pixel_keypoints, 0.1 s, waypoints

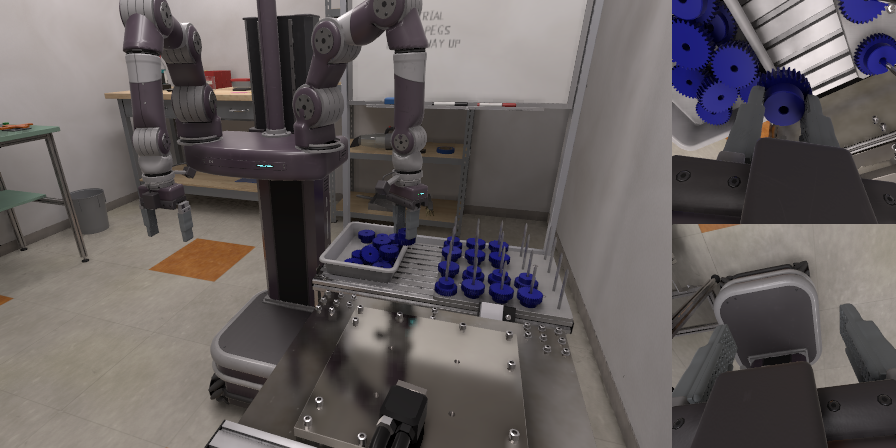R -408 22 984, 2 92 39, -94 -11 31, 94. L 170 16 987, 3 92 38, 53 31 -79, 34. Base. Camera 524, -2 -92 -39

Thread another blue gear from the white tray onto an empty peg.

R325442500353516500316508500 L582431494586505499573497490 B501501500
